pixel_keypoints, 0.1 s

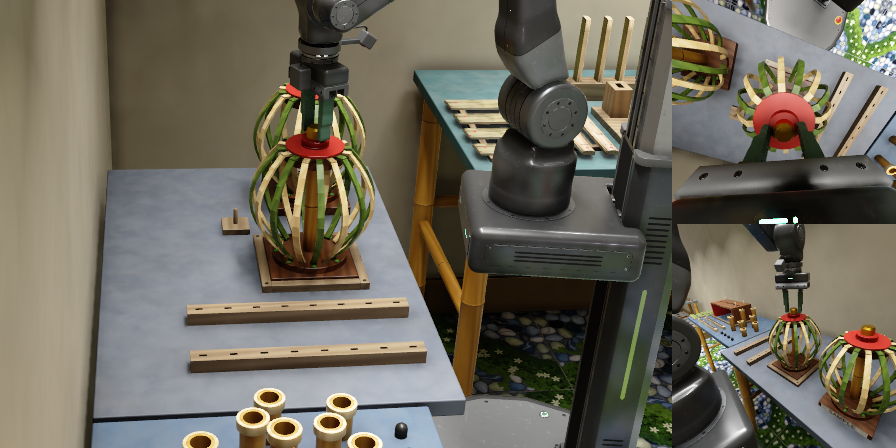R -34 -159 1859, -5 88 46, 55 41 -73, 39. Base. Camera 1742, 5 -88 -46

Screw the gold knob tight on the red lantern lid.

R482253500468346500491365500 B500500500
